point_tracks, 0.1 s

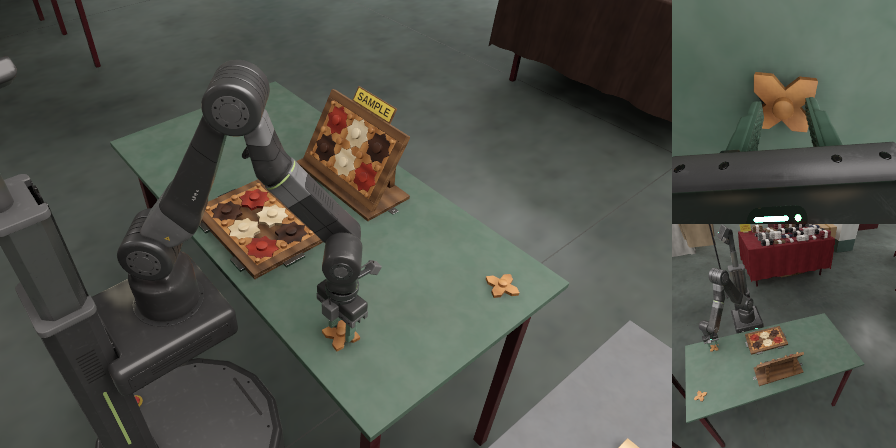R 12 234 1279, 0 74 68, 69 49 -54, 43. Base. Camera 1061, 0 -74 -67
0: (341.0, 292.6, 1.198)
1: (330.8, 319.6, 1.296)
2: (350.4, 336.3, 1.262)
base: (0.000, 0.000, 0.000)

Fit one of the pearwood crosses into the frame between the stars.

0: (340.9, 293.2, 1.200)
1: (330.8, 320.1, 1.298)
2: (350.3, 336.8, 1.264)
